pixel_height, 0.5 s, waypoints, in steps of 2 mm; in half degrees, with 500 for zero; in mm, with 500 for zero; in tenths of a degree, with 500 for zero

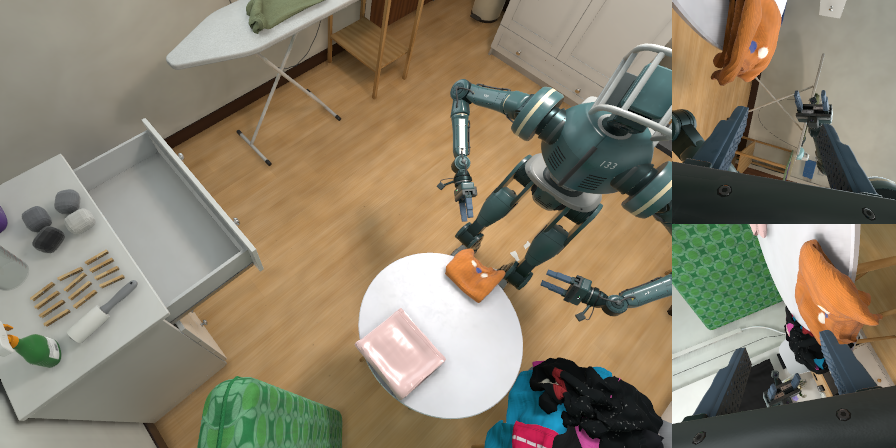R 529 1279 720, 6 29 -95, 6 95 30, 65. L 779 1287 475, -82 23 53, -16 -97 17, 65. Base. Camera 2134, 2 88 47, 100 -2 0

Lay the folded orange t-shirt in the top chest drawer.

R463219417495482507512 L541279414496502503512 B500500500
